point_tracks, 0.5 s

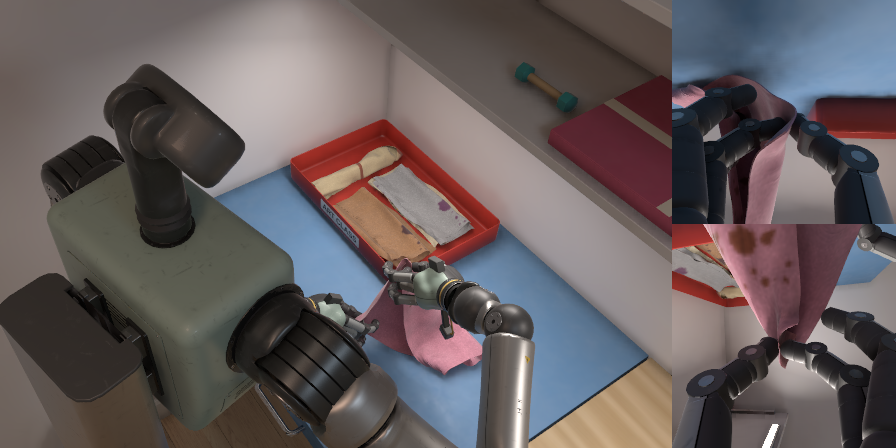R 142 88 1462, -38 -22 90, -90 33 -29, 0, tips 0 -13 146, 23 38 147, 0 5 142, -23 38 147. L 46 196 1579, 66 17 73, -47 -67 58, 0, tips 0 10 145, 23 -30 147, 0 -5 139, -23 -30 147. Base. Camera 1349, 1 -69 -73
0: (441.7, 288.3, 1.354)
1: (414.6, 267.6, 1.465)
2: (405.4, 271.3, 1.459)
3: (0.000, -0.013, 0.146)
4: (0.023, 0.038, 0.147)
5: (0.000, 0.005, 0.142)
6: (-0.023, 0.038, 0.147)
10: (317.8, 313.7, 1.492)
11: (355.1, 315.0, 1.585)
12: (359.9, 322.2, 1.574)
13: (0.000, 0.010, 0.145)
14: (0.023, -0.030, 0.147)
15: (0.000, -0.005, 0.139)
16: (-0.023, -0.030, 0.147)
base: (0.000, 0.000, 0.000)

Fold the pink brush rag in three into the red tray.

0: (443.1, 280.1, 1.325)
1: (419.6, 258.3, 1.437)
2: (410.2, 262.9, 1.433)
3: (0.000, -0.008, 0.144)
5: (0.000, -0.002, 0.138)
10: (311.2, 289.1, 1.481)
11: (352.8, 292.9, 1.568)
12: (355.7, 301.4, 1.558)
13: (0.000, 0.008, 0.144)
14: (0.023, -0.031, 0.147)
15: (0.000, 0.002, 0.136)
16: (-0.023, -0.029, 0.147)
